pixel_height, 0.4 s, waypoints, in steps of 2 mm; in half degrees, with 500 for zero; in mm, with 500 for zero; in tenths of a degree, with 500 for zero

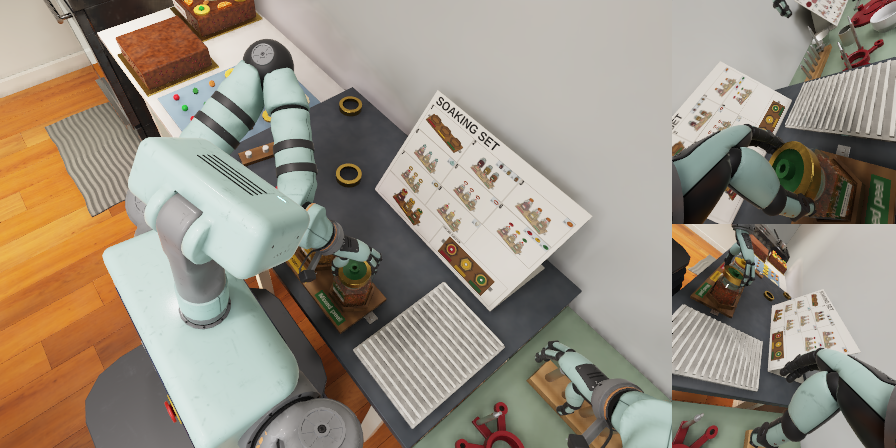R 361 692 147, 0 100 0, -9 0 100, 67, tips 13 0 104, 20 79 106, 6 79 106. L 53 777 384, -1 100 0, -99 -1 -12, 63, tips 14 -5 105, 20 -80 105, 5 -80 105. Base. Camera 1745, 2 84 54, 100 -2 0

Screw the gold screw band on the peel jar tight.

R552382526500500500501t500500500i500500500m500501500 L352268483500596501486t500476498i499513501m500514499 B500499500
